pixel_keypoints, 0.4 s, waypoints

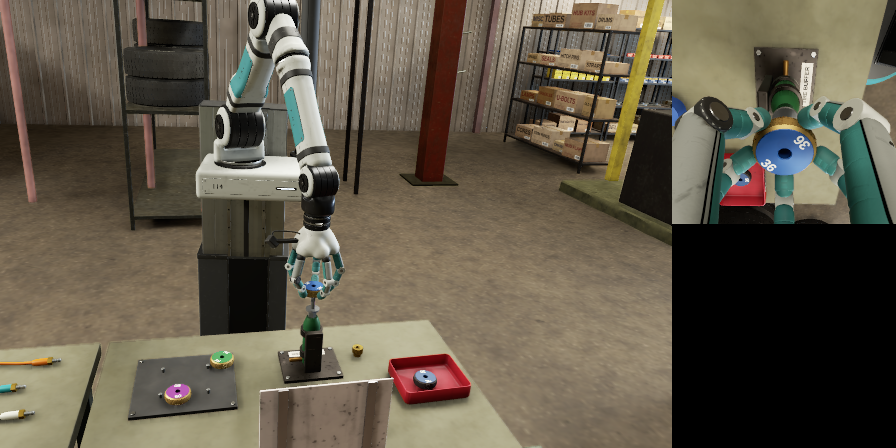R -52 145 1226, -6 94 35, 63 -23 74, 51, tips 0 -32 146, 31 -10 146, 20 28 146, -20 28 146, -31 -10 146. Base. Camera 786, 6 -93 -35

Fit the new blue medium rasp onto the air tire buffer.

R479526503468604507484592498t500511496i485503494m491488495r509488494l515505494 B500500500
